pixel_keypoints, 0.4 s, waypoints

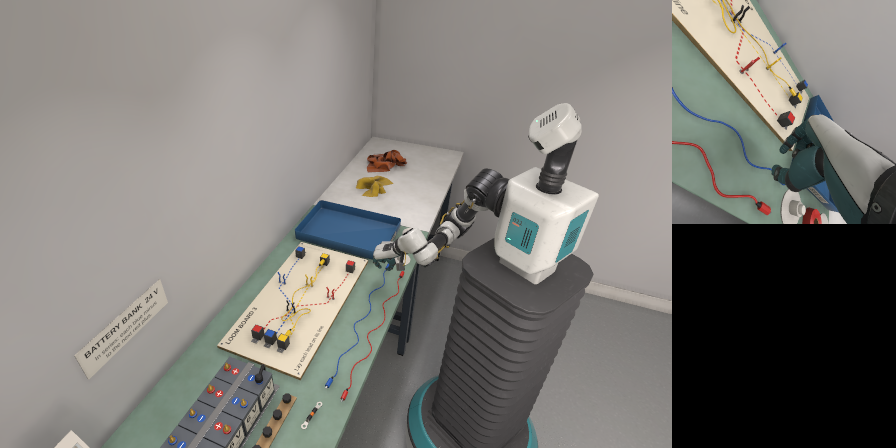R 185 165 1641, 12 61 78, -93 -20 30, 10, tips 15 29 124, 15 64 125, 6 43 74, -10 40 66, -22 39 60. Base. Camera 1200, -1 -81 -58

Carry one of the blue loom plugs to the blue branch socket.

R546536501552564500542560502t500499500i500500500m500500499r500500500l500500500 B455460481
